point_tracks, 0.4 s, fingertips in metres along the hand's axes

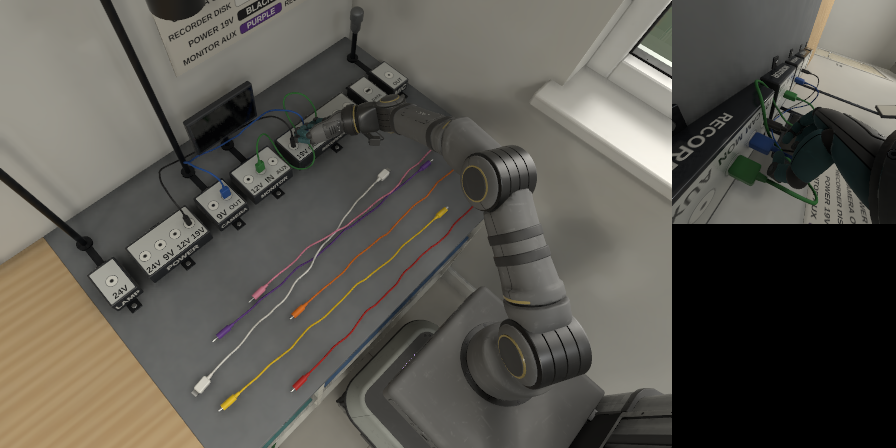R -77 -223 977, -64 -35 68, -72 58 -37, 7, tips 15 26 90, 15 54 91, 5 37 62. Base. Camera 1655, 5 -44 -90
0: (334.9, 137.0, 0.895)
1: (306.0, 122.9, 0.982)
2: (297.2, 128.6, 0.972)
3 thumb: (0.015, 0.026, 0.090)
4 index: (0.015, 0.054, 0.091)
5 middle: (0.005, 0.037, 0.062)
base: (0.000, 0.000, 0.000)

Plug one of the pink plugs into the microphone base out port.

0: (356.2, 129.5, 0.820)
1: (325.0, 115.7, 0.911)
2: (313.7, 122.5, 0.899)
3 thumb: (0.014, 0.022, 0.090)
4 index: (0.014, 0.057, 0.091)
5 middle: (0.005, 0.036, 0.062)
